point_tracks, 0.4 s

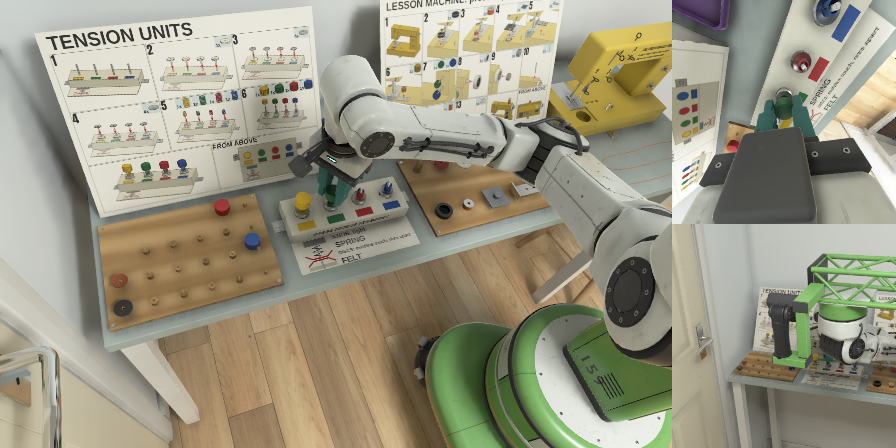R -5 -57 802, -12 54 83, 81 54 -24, 25. Base. Camera 704, 12 -54 -83
0: (341.1, 143.5, 0.702)
1: (322.1, 183.9, 0.808)
2: (342.8, 197.2, 0.797)
base: (0.000, 0.000, 0.000)

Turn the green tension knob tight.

0: (340.5, 143.3, 0.704)
1: (317.6, 182.2, 0.809)
2: (346.5, 198.3, 0.797)
